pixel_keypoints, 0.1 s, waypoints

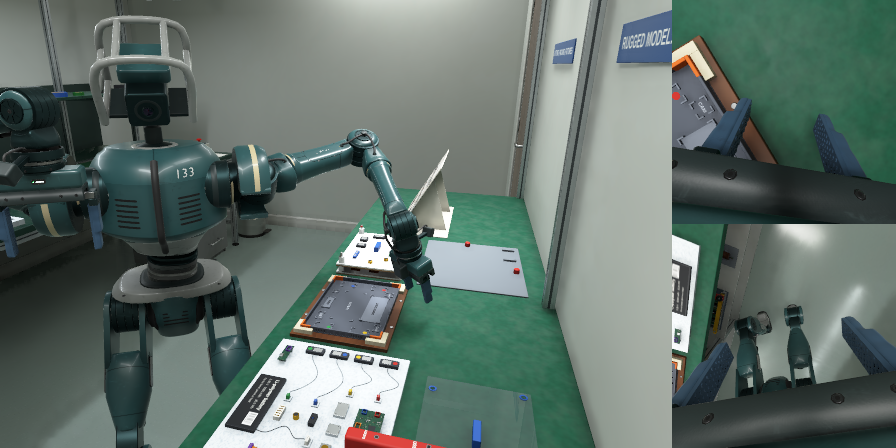R -442 32 745, 0 95 32, -95 9 -28, 110. L 210 171 1205, 27 80 53, 52 34 -78, 64. Base. Camera 616, 0 -95 -32

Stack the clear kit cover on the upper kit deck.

R206417501 L580564433600638421583611432 B500500500
